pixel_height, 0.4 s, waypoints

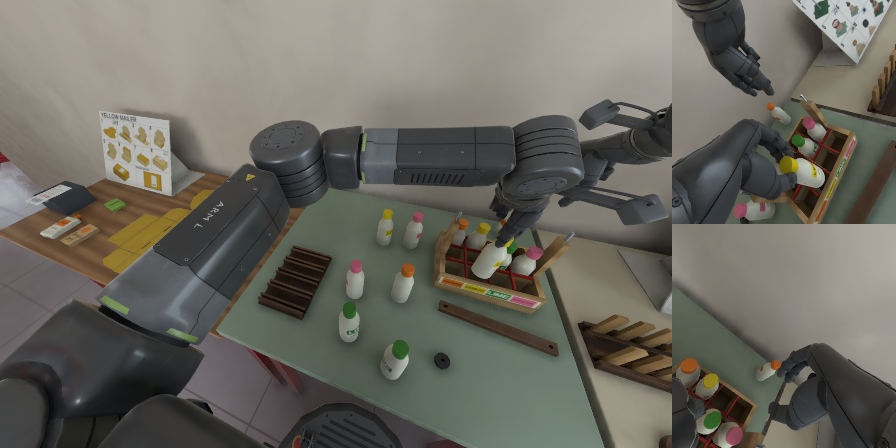R 444 276 369, 0 100 0, 27 0 96, 36, tips 15 22 125, 23 72 126, 6 72 126, -10 40 66, -21 39 60. L 321 326 297, 0 100 0, -77 0 -64, 17, tips 15 -30 125, 24 -62 126, 6 -62 125, -10 -43 56, -22 -42 51. Base. Camera 512, -2 69 72, 100 2 0

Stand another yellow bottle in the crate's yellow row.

R559191236500500500501t500500500i500500500m500500500r500500500l500500500 L497242165500499499485t502487497i498509497m500504499r500500500l501500500 B500500500
